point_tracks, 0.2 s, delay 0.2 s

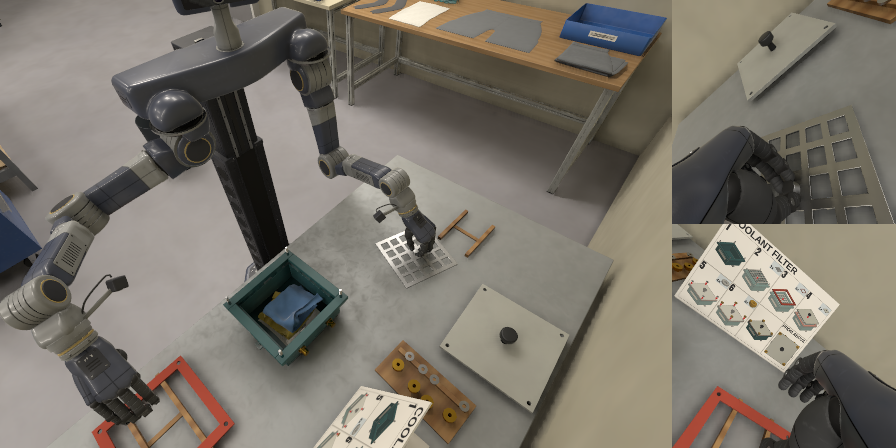R -362 308 652, 11 69 72, 73 43 -53, 55, tips 15 12 124, 21 82 125, 4 82 125, -13 82 121, -28 84 109. L 249 81 1088, 5 64 76, -73 -50 47, 8, tips 15 -35 124, 19 -60 126, 4 -56 126, -13 -52 122, -28 -54 109. Base. Camera 916, -5 -65 -76
0: (103.6, 361.8, 0.566)
1: (133.1, 374.4, 0.672)
2: (150.4, 401.8, 0.633)
3: (0.015, 0.012, 0.124)
4: (0.021, 0.082, 0.125)
5: (0.004, 0.082, 0.125)
6: (-0.013, 0.082, 0.121)
7: (-0.028, 0.084, 0.109)
10: (420.0, 224.4, 0.997)
11: (411.1, 246.6, 1.095)
12: (418.7, 251.4, 1.082)
13: (0.015, -0.035, 0.124)
14: (0.019, -0.060, 0.126)
15: (0.004, -0.056, 0.126)
16: (-0.013, -0.052, 0.122)
17: (-0.028, -0.054, 0.109)
base: (0.000, 0.000, 0.000)

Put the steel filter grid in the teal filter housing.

0: (103.2, 361.4, 0.567)
1: (132.7, 374.1, 0.673)
2: (150.0, 401.5, 0.633)
7: (-0.027, 0.084, 0.109)
10: (420.5, 221.9, 0.989)
11: (412.6, 245.3, 1.086)
12: (418.0, 248.7, 1.076)
13: (0.020, -0.075, 0.102)
14: (0.020, -0.033, 0.113)
15: (0.005, -0.044, 0.119)
17: (-0.027, -0.054, 0.109)
